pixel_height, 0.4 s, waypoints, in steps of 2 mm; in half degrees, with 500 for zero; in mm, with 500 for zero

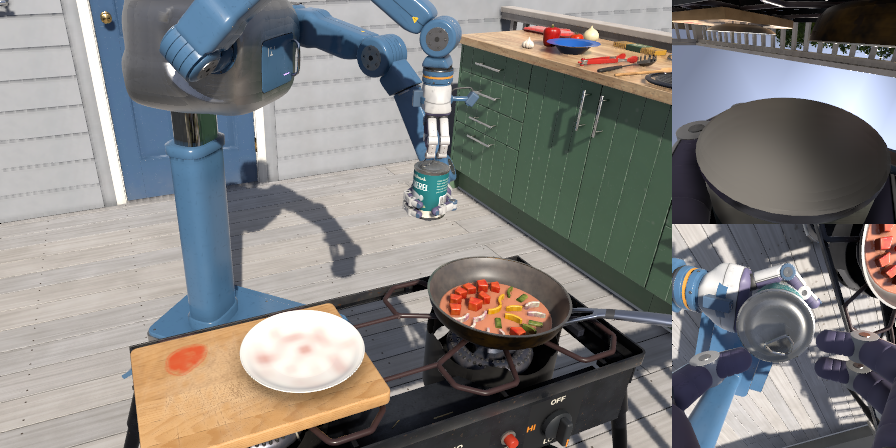R 199 407 1095, 0 100 -1, 1 -1 -100, 46, tips 0 -33 129, 12 31 131, -12 31 131. L 187 521 1060, -29 -2 -96, 96 0 -29, 18, tips 0 24 142, 12 -10 143, -12 -10 143. Camera 1394, 0 46 89, 100 0 0

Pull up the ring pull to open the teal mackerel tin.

R429153493500535500501t500500501i500500500m500501500 L423208437501500500485t500473489i500515495m500514495
